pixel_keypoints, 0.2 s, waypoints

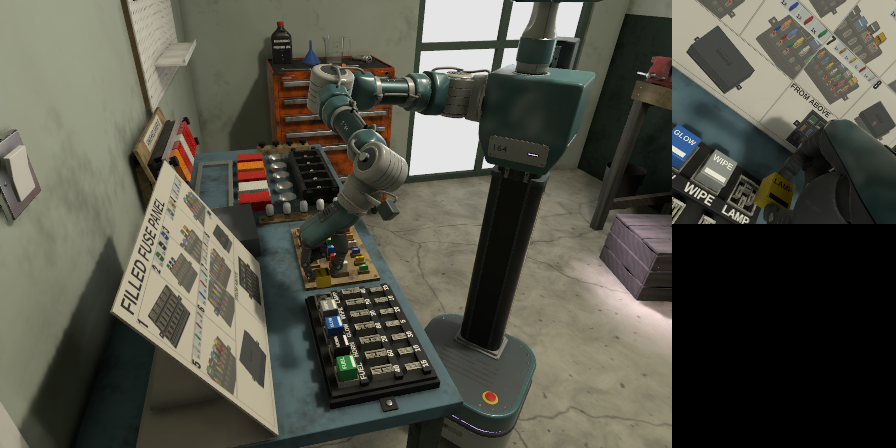R -25 90 774, -1 86 51, -97 10 -20, 11, tips 15 29 124, 15 65 125, 6 44 63, -10 42 56, -22 41 51. Camera 556, 0 -86 -51

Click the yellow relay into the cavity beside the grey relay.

R486502492493585490481587493t502519494i504479492m500500500r500501499l500500500
